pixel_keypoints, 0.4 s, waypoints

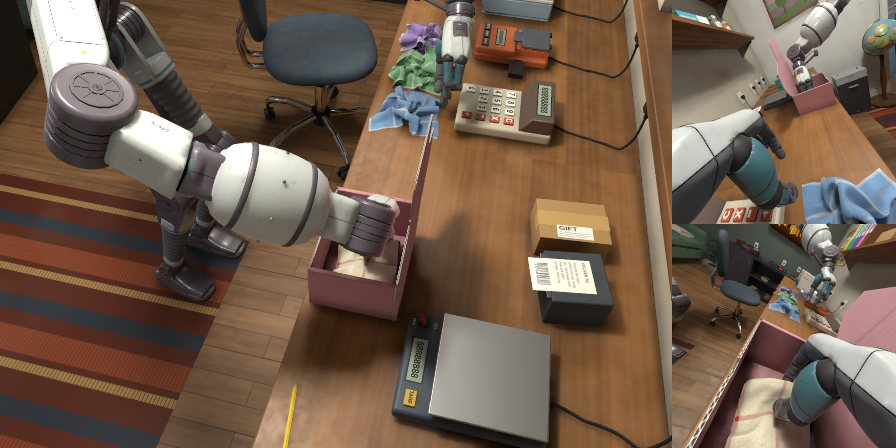R 73 39 1240, -2 58 82, 41 -74 53, 9, tips 21 37 153, 23 79 155, 9 54 93. L 249 -311 1445, -13 81 58, -7 -59 81, 27, tips 21 -25 153, 22 -91 155, 9 -54 93. Base. Camera 1743, 0 -66 -75

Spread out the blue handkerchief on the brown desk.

R537464481532526485539503487t500494500i499506500m500500500 L616227500602294502606309498t500500500i500500500m500500500 B500500500
